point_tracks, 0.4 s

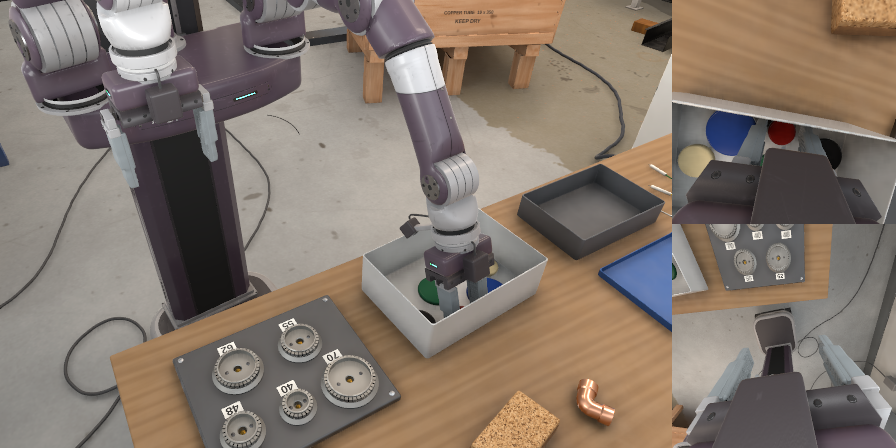R -211 -80 671, 0 76 65, -83 36 -42, 94. L 202 139 821, 20 90 39, -83 36 -42, 45. Camera 659, 0 -76 -65
0: (147.8, 71.0, 0.593)
1: (211.3, 146.8, 0.695)
2: (125.0, 174.7, 0.647)
10: (456.2, 243.7, 0.775)
11: (449.2, 321.1, 0.808)
12: (479.5, 302.9, 0.835)

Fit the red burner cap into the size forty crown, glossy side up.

0: (147.9, 71.0, 0.593)
1: (211.4, 146.8, 0.695)
2: (125.1, 174.8, 0.647)
10: (456.1, 244.0, 0.776)
11: (452.2, 319.3, 0.812)
12: (476.5, 304.8, 0.834)
